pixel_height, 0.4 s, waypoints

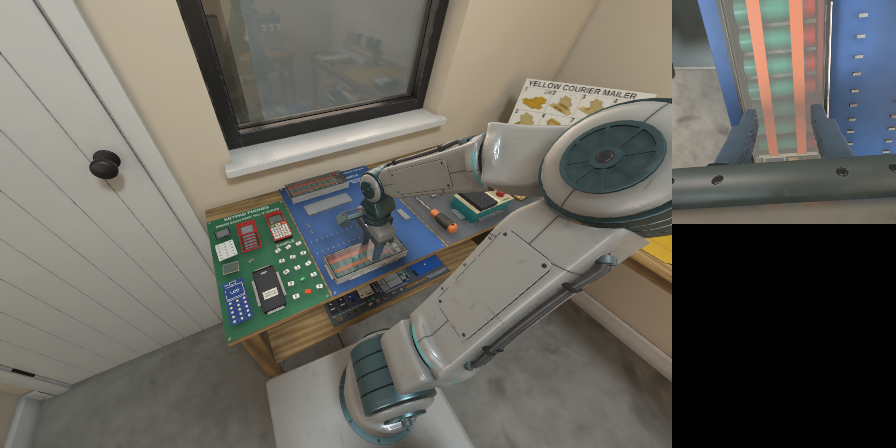R 97 542 425, 1 100 0, -43 0 90, 50. Base. Camera 585, 0 72 69, 100 0 0

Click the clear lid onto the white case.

R369250032500500500500
